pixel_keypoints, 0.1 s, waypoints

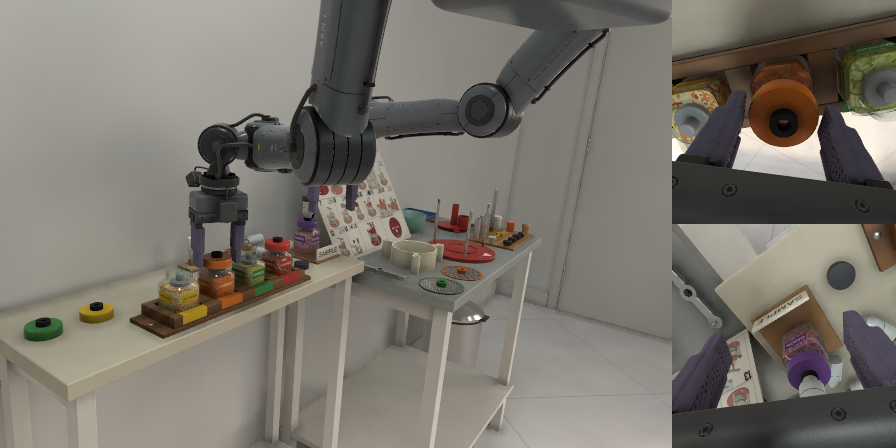R -9 -42 1224, -7 97 24, -84 7 -53, 94. L -220 61 948, -9 97 25, 83 -7 56, 62. Base. Camera 1220, 7 -97 -24

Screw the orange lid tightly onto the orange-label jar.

R499396500 L383453501392547489371549513 B500500499
